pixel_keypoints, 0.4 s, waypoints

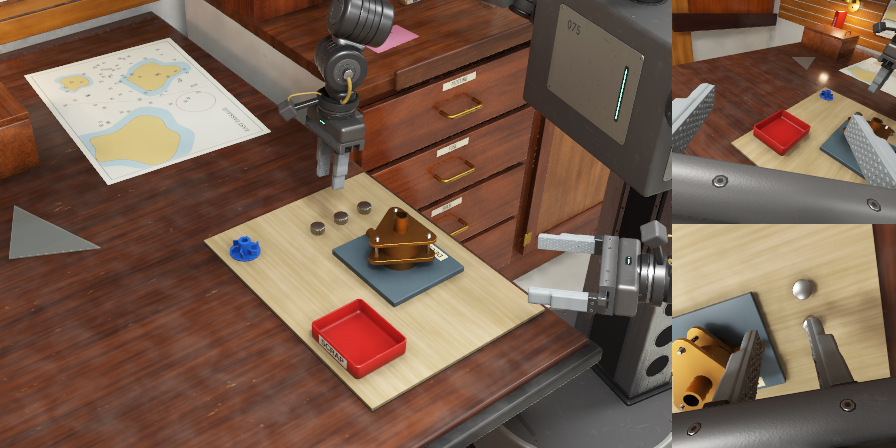R -9 -82 1607, -8 83 56, -52 -51 68, 38. L 271 58 1246, -96 -9 27, 27 -55 79, 110. Base. Camera 1065, 1 -79 -62

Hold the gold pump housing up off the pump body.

R565339497561451478531431475 L799578500709522500699609500 B500500500
